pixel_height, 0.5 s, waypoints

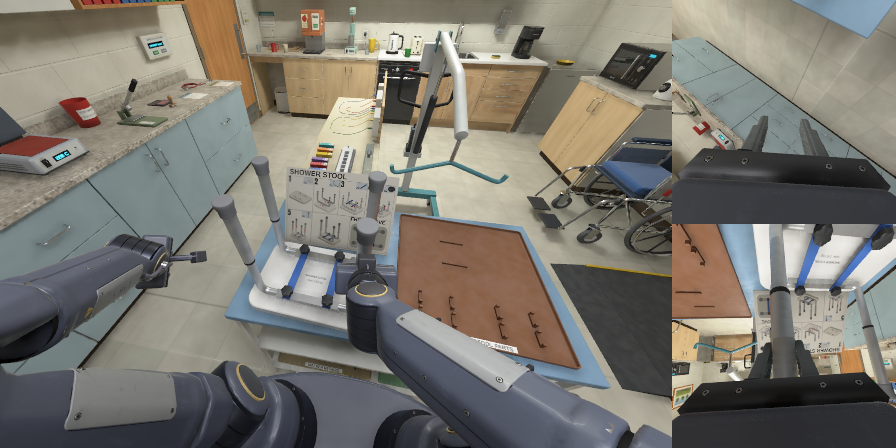R 60 437 307, 6 60 80, -100 1 6, 31. L -435 488 341, -42 77 48, 3 54 -84, 45. Base. Camera 728, 0 71 70, 100 0 0

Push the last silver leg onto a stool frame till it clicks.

R361267273496500501469 L165263241500500500500 B500500500
